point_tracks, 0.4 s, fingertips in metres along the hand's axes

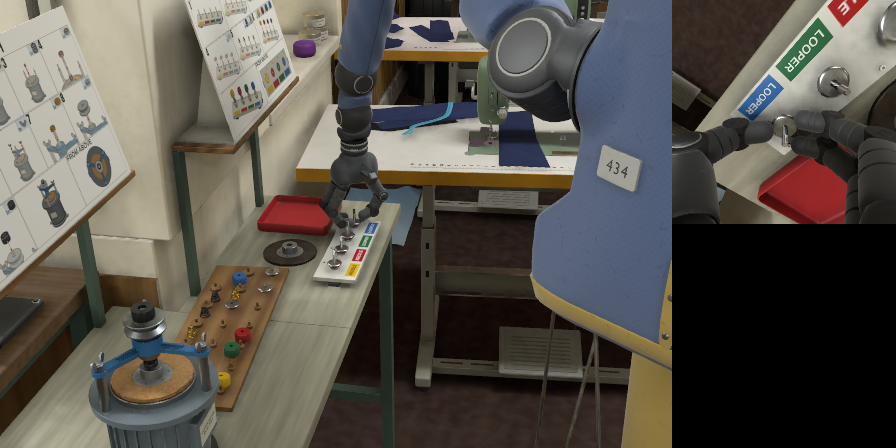R 42 -7 2066, 1 87 50, -89 24 -38, 19, tips 0 -22 159, 15 19 160, -15 19 160. Base. Camera 936, -4 -90 -44
0: (353.3, 173.2, 2.006)
1: (361.1, 218.2, 2.074)
2: (346.0, 222.1, 2.059)
3 thumb: (0.000, -0.022, 0.159)
4 index: (0.015, 0.019, 0.160)
5 middle: (-0.015, 0.019, 0.160)
base: (0.000, 0.000, 0.000)

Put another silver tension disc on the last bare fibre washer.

0: (353.6, 173.3, 2.007)
1: (362.9, 217.8, 2.076)
2: (344.6, 222.7, 2.058)
3 thumb: (0.000, -0.027, 0.159)
4 index: (0.015, 0.023, 0.160)
5 middle: (-0.015, 0.023, 0.160)
